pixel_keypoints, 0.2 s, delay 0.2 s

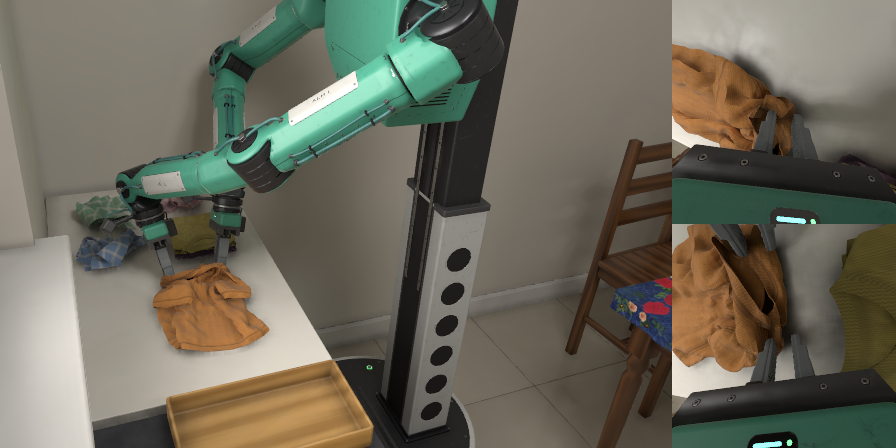R -269 89 1501, -14 98 10, -39 -15 91, 20. L -374 107 1448, 24 93 27, -38 -16 91, 20. Base. Camera 1633, 7 -87 -49

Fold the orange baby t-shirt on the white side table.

R390475496386554500381547500 L316490496332561498334568498 B500500500
